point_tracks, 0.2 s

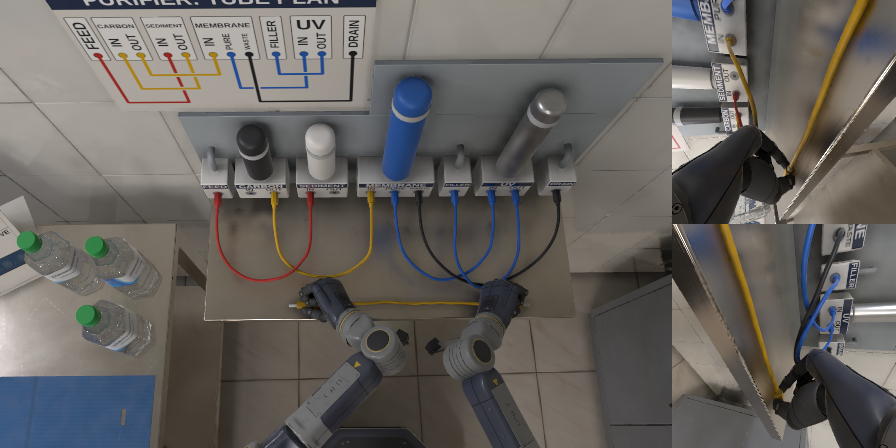R 361 162 1210, 71 18 68, -3 -96 28, 1, tips 15 35 124, 16 57 125, 6 44 70, -10 40 62, -21 40 56. L -60 163 1211, -71 24 66, 7 96 -28, 1, tips 15 -35 124, 16 -57 126, 6 -44 68, -10 -40 60, -21 -40 54. Base. Camera 1212, 0 -32 -95
0: (481.1, 297.1, 1.129)
1: (513.8, 307.8, 1.208)
2: (512.6, 297.5, 1.213)
3: (0.015, 0.035, 0.124)
4: (0.016, 0.057, 0.125)
5: (0.006, 0.044, 0.070)
6: (-0.010, 0.040, 0.062)
7: (-0.021, 0.040, 0.056)
10: (348.0, 293.4, 1.131)
11: (305.5, 308.3, 1.208)
12: (305.0, 298.1, 1.214)
13: (0.015, -0.035, 0.124)
14: (0.016, -0.057, 0.126)
15: (0.006, -0.044, 0.068)
16: (-0.010, -0.040, 0.060)
17: (-0.021, -0.040, 0.054)
base: (0.000, 0.000, 0.000)

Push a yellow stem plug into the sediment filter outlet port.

0: (481.0, 297.1, 1.129)
1: (513.6, 307.6, 1.208)
2: (512.5, 297.8, 1.213)
3: (0.017, 0.047, 0.121)
4: (0.018, 0.044, 0.121)
5: (0.006, 0.044, 0.067)
6: (-0.010, 0.040, 0.059)
7: (-0.020, 0.040, 0.054)
10: (348.2, 293.3, 1.131)
11: (305.6, 308.1, 1.208)
12: (305.1, 298.1, 1.213)
13: (0.019, -0.063, 0.112)
14: (0.022, -0.029, 0.112)
15: (0.006, -0.044, 0.065)
16: (-0.010, -0.041, 0.057)
17: (-0.021, -0.041, 0.052)
